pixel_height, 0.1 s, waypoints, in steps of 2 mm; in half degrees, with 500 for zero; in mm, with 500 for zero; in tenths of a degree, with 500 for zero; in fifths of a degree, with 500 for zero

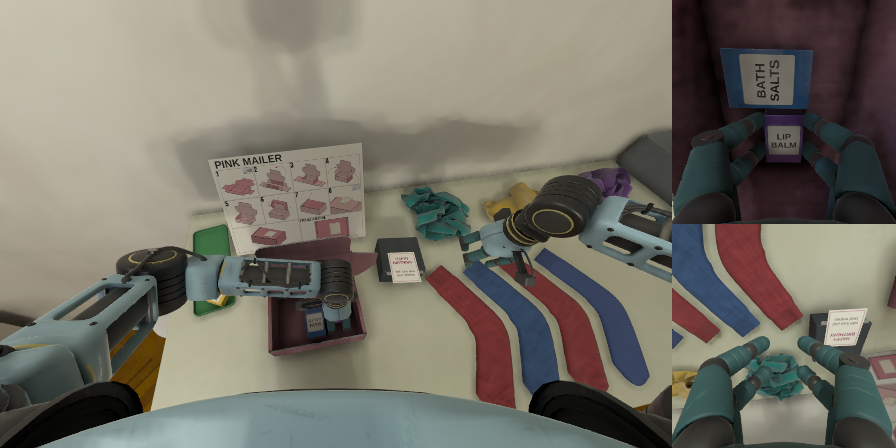R 318 479 255, 0 98 17, -100 0 1, 28, tips 19 -22 131, 19 22 131, -19 22 131, -19 -22 131. L -1 662 179, 0 100 0, -18 0 98, 35, tips 19 26 130, 19 -26 131, -19 -26 131, -19 26 131. Base. Head 0 54. Camera 1465, 0 81 58, 100 0 0

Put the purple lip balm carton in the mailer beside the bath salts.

R477254493500500500501i500500500m500501499r500500500 L335312401500500500485t500493499i500514496m500514496r500486496 B501500500
